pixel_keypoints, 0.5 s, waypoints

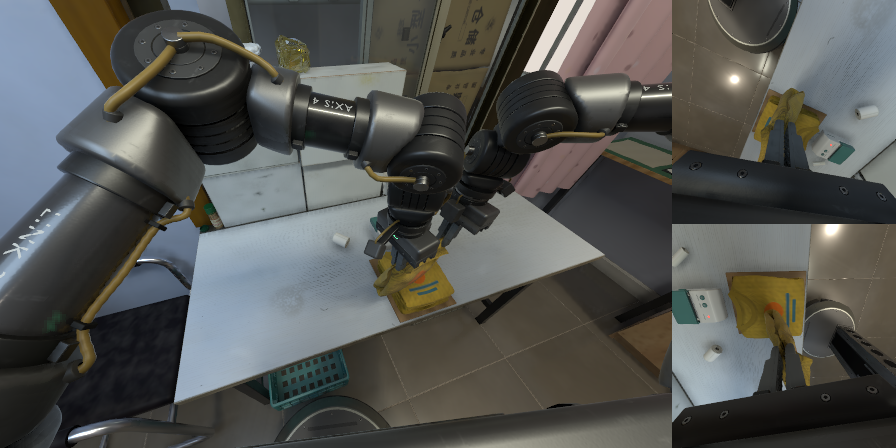R 249 35 519, -9 73 67, 49 62 -61, 6. L 132 81 473, 9 66 74, -48 -62 61, 3. Base. Camera 652, 0 -70 -71

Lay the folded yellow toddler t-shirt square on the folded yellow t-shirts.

R631458498602516494609525502 L570500499559552495564561503 B500500377
